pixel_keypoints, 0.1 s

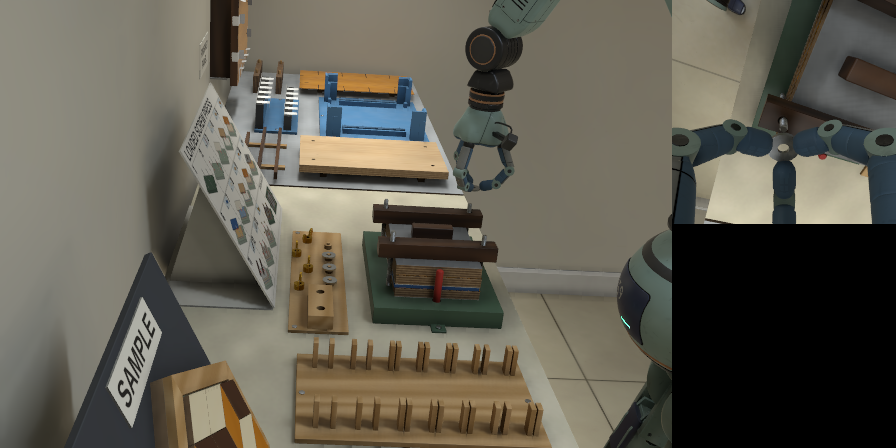R 243 -63 1505, -8 92 38, -99 -13 10, 18, tips 0 -18 132, 15 8 133, -14 9 132. Base. Camera 671, 7 -92 -40

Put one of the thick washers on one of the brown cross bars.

R644349500641447501628445500t500503498i496497497m503497498 B500500500
